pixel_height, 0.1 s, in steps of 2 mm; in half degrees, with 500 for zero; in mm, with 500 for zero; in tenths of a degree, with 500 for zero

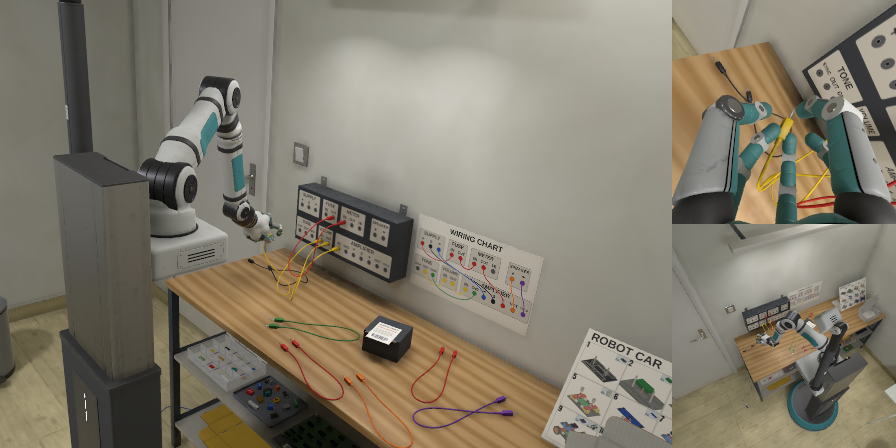R -184 737 1860, 36 61 70, 84 11 -53, 40, tips 0 -36 147, 35 -11 146, 21 29 147, 0 11 145, -7 -10 146. Base. Camera 1688, 3 34 94, 100 -9 0

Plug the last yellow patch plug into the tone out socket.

R272234474500523506485t500500500i500500500m500500500r497488495l504512496 B500500500
